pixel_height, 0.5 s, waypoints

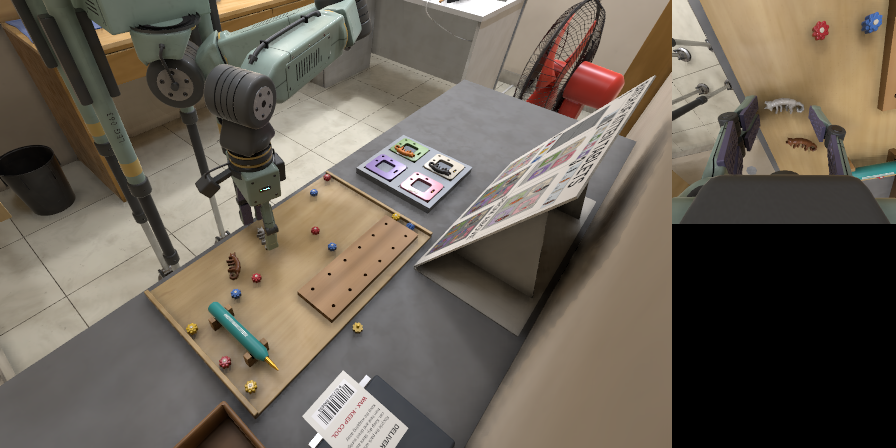R -114 479 445, 0 100 0, 53 0 -85, 65. Base. Camera 520, 2 72 69, 100 -3 0

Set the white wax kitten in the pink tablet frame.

R263231028500500500500 B499500500
